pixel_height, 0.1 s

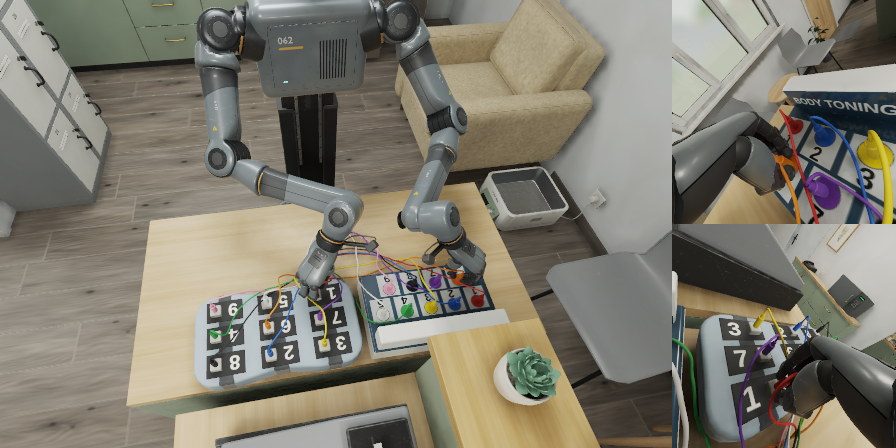R -22 845 356, -2 100 -1, -61 -2 -79, 9, tips 18 36 122, 25 64 124, 6 59 123, -13 40 62. L 340 853 395, 1 100 1, -93 0 36, 10, tips 17 -35 122, 25 -62 124, 6 -62 124, -13 -41 63. Base. Camera 945, 2 84 54, 100 -3 0

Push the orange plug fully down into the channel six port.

R318287100501500500518t499489502i500504500m500511502r500500505 L458275094500500500516t500510502i501494501m500494501r500501503 B500500500
